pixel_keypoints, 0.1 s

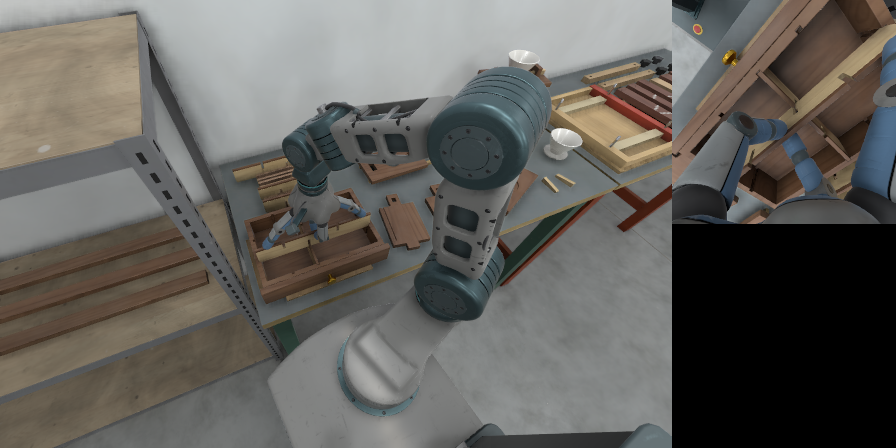R -47 17 724, -1 58 81, -39 -75 54, 0, tips 0 -8 156, 120 0 141, 0 9 156, -119 0 141. Base. Head -30 54. Camera 1548, 0 -59 -81

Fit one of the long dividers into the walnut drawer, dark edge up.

R477463506481516506478507506t500527480i493500505m500460464r506500505
